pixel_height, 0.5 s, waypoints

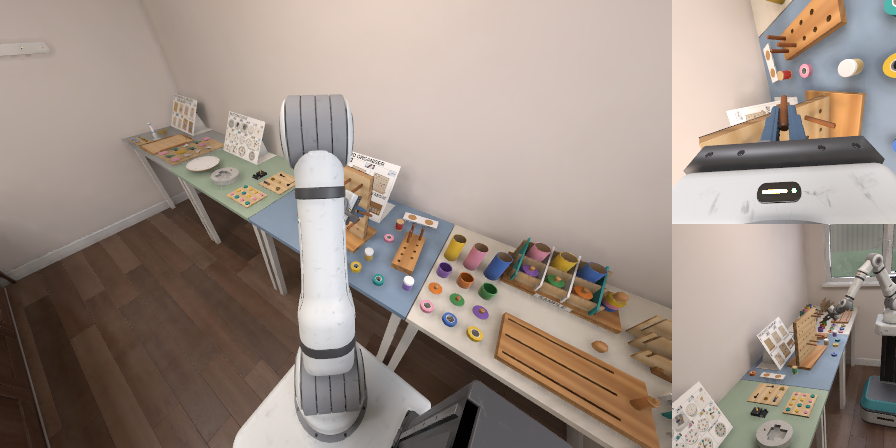R 99 545 661, 64 61 46, -44 79 -43, 11. Base. Head -51 42. Camera 790, 0 67 74, 100 0 0

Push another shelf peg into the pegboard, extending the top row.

R323193291557492475489 B500500500
